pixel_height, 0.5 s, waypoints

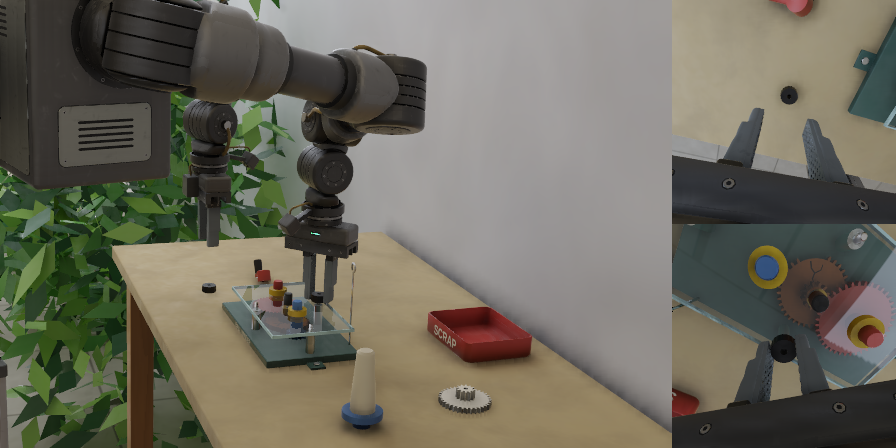R 0 561 1631, 0 100 0, -91 0 42, 23. L -203 525 1809, 0 100 0, 40 0 -91, 40. Base. Camera 627, 1 26 97, 100 -5 0

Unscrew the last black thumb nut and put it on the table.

R318291067500359500477 L208235102 B500500500
